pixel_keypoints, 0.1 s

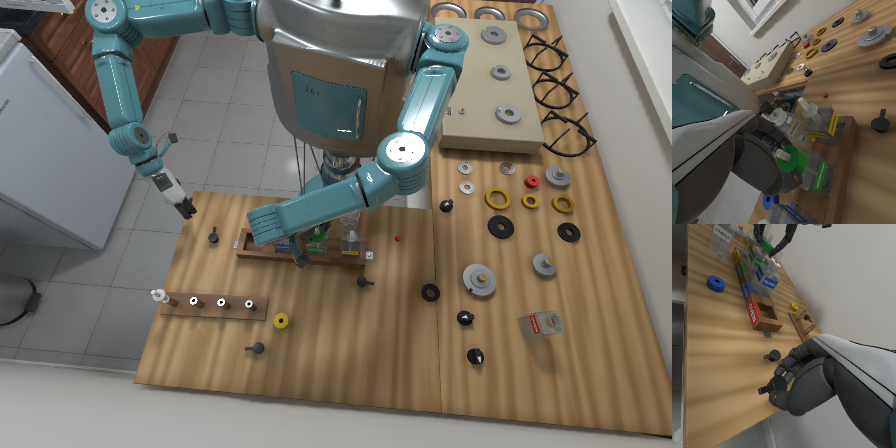R -419 -48 925, 0 43 90, 56 75 -35, 19, tips 14 31 124, 23 65 125, 6 64 125. L -50 22 828, -1 42 91, -65 68 -32, 33, tips 15 -23 124, 24 -72 126, 6 -70 125. Base. Camera 893, 1 -43 -90

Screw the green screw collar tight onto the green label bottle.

R332439500350469497354478503t503522492i499488497m500490496 L477479502471524500487500502t500501500i500498500m500498500 B500500500
